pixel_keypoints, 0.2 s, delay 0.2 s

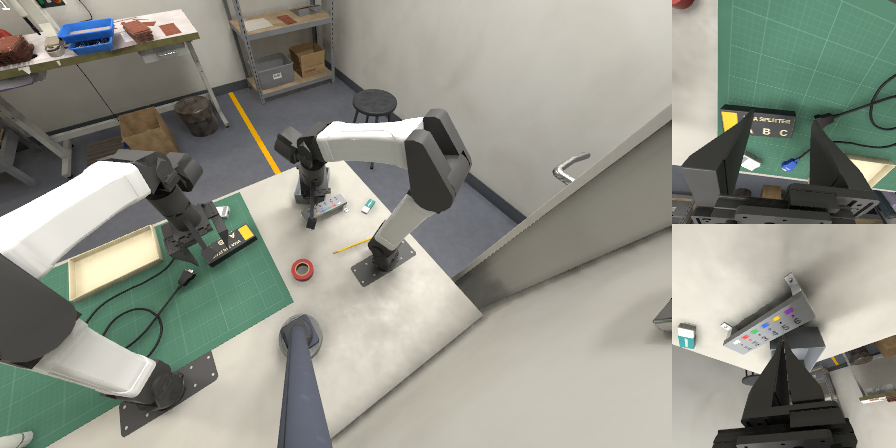R -63 -63 696, -8 21 98, -99 10 -10, 3. L -309 76 570, 0 59 81, -82 47 -34, 75. Camera 632, 0 -54 -84

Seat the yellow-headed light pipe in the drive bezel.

R477449510481469507477470509 L351502500
